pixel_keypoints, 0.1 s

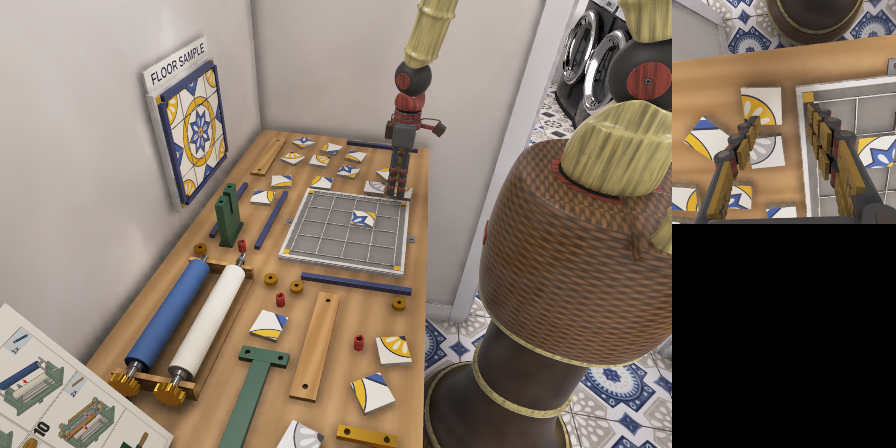R 163 -109 1105, -3 79 61, -25 59 -77, 59. Base. Camera 646, 3 -79 -62

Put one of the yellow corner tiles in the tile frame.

R571375520567423519563446521
